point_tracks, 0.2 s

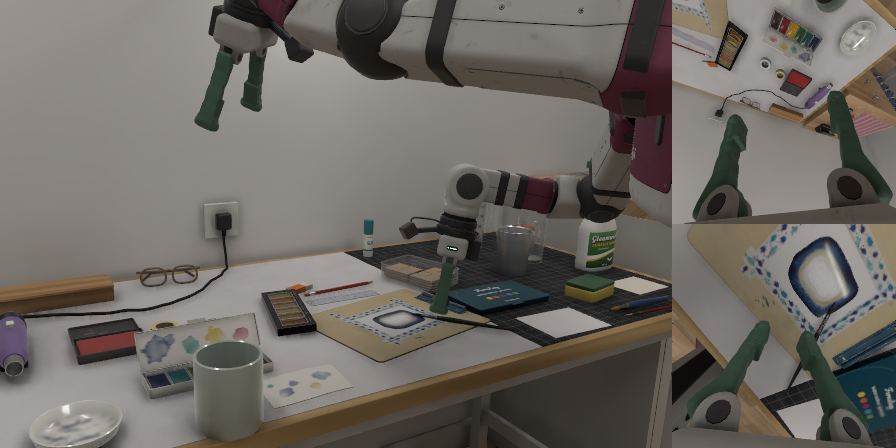R 184 135 1053, -18 97 19, 23 -14 96, 36. L -137 -149 783, -28 83 48, -36 37 -86, 100. Camera 1169, 2 -98 -22
0: (454.4, 234.2, 1.031)
1: (438.5, 304.3, 1.026)
2: (440.5, 295.8, 1.080)
10: (249.9, 17.2, 0.725)
11: (205.3, 119.0, 0.731)
12: (251.9, 99.6, 0.834)

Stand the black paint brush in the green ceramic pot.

0: (455.4, 234.8, 1.034)
1: (440.4, 304.8, 1.031)
2: (442.6, 296.0, 1.085)
10: (250.0, 17.3, 0.725)
11: (205.3, 119.1, 0.731)
12: (251.9, 99.7, 0.834)
